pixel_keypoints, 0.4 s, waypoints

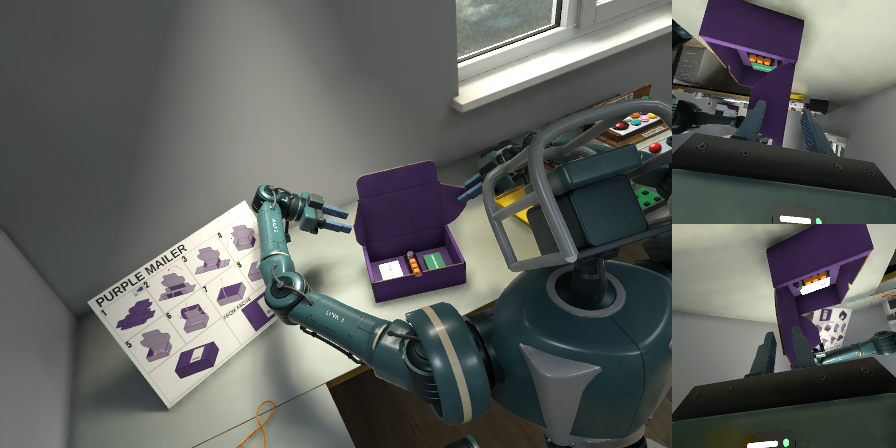R 321 -74 1179, -70 53 48, -7 62 -78, 24. L 23 -6 1191, 91 24 34, -13 -60 79, 50. Base. Camera 1698, -19 -77 -61

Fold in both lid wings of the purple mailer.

R661414501620448501621464501 L464477499506483500510508500 B500500500
